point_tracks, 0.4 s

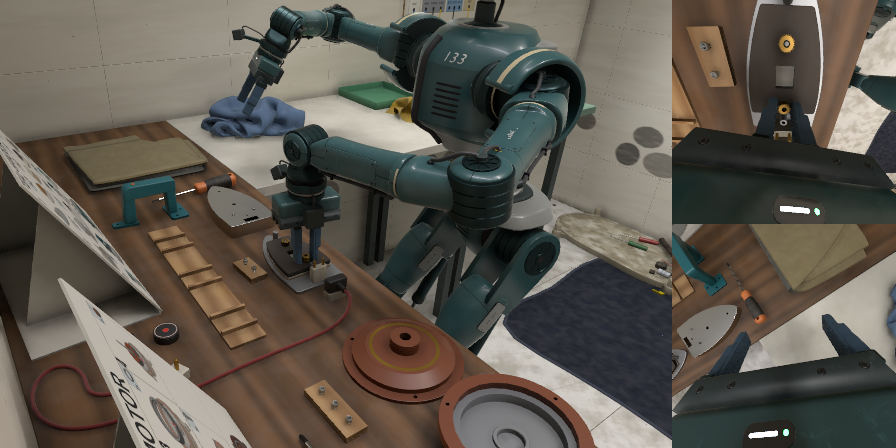R -219 -291 1306, -51 81 30, -26 -47 85, 100. L -55 56 983, -3 88 48, 91 -17 37, 20. Base. Camera 558, 4 -88 -48
0: (267.6, 57.2, 1.271)
1: (247.2, 109.4, 1.255)
2: (241.4, 95.4, 1.357)
10: (305.2, 193.9, 0.925)
11: (315.0, 251.6, 0.990)
12: (294.3, 255.9, 0.975)
base: (0.000, 0.000, 0.000)

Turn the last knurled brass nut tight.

10: (305.2, 194.2, 0.925)
11: (308.8, 248.6, 0.999)
12: (300.5, 259.6, 0.966)
